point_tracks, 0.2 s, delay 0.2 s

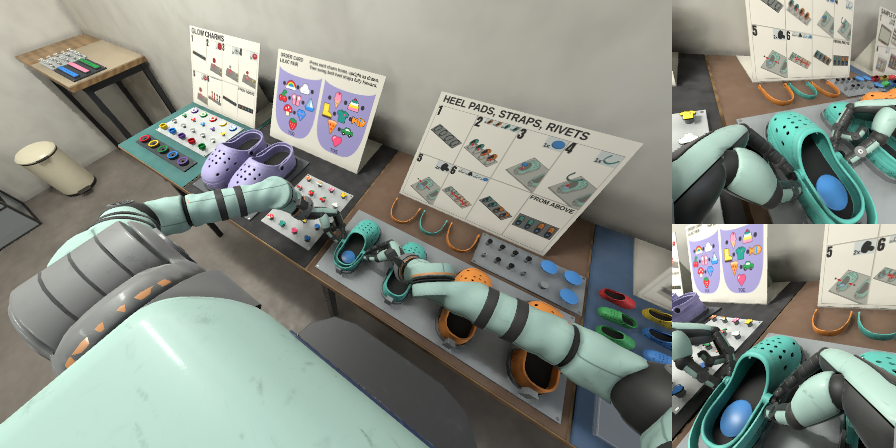R 84 79 613, -75 21 62, 43 -56 70, 2, tips 12 29 105, 14 50 106, 5 37 55. L 11 39 642, 45 89 10, -69 42 -59, 2, tips 12 -29 104, 13 -50 105, 6 -37 56. Base. Camera 594, -4 -55 -83
0: (411.3, 246.8, 0.538)
1: (365.8, 256.2, 0.605)
2: (368.6, 250.8, 0.620)
3: (0.012, 0.029, 0.105)
4: (0.014, 0.050, 0.106)
5: (0.005, 0.037, 0.055)
10: (318.9, 197.7, 0.631)
11: (336.3, 239.1, 0.636)
12: (341.8, 235.5, 0.649)
13: (0.012, -0.029, 0.104)
14: (0.013, -0.050, 0.105)
15: (0.006, -0.037, 0.056)
base: (0.000, 0.000, 0.000)

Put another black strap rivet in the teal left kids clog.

0: (410.8, 246.8, 0.538)
1: (365.2, 256.4, 0.605)
2: (368.2, 250.5, 0.621)
3: (0.012, 0.028, 0.105)
4: (0.013, 0.051, 0.106)
10: (319.1, 198.0, 0.631)
11: (336.3, 239.5, 0.635)
12: (342.3, 235.5, 0.649)
13: (0.012, -0.027, 0.105)
14: (0.013, -0.051, 0.105)
15: (0.005, -0.037, 0.056)
